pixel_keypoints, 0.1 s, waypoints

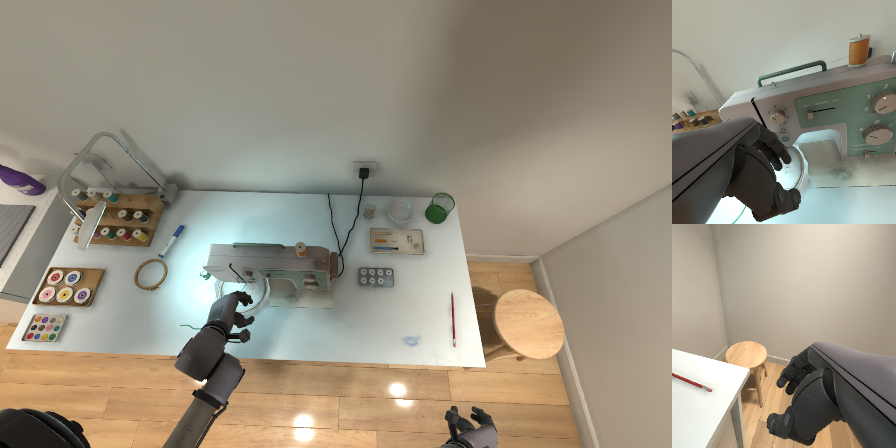R 324 471 712, 5 4 100, 99 14 -6, 33, tips 15 22 124, 23 71 126, 5 70 125, -11 40 66, -27 38 59. L -245 243 801, 29 34 89, 34 84 -43, 32, tips 15 -23 124, 23 -71 125, 5 -71 125, -11 -40 66, -27 -38 59. Base. Head 22 63. Camera 1737, 0 -45 -89

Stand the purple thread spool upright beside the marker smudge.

R649831502615775502639782501t499498500i500500500m500500500r500500500l500500500 L385622499414639502411616497t500500500i500501500m500501500r500500500l500500500 B474569500 E499500
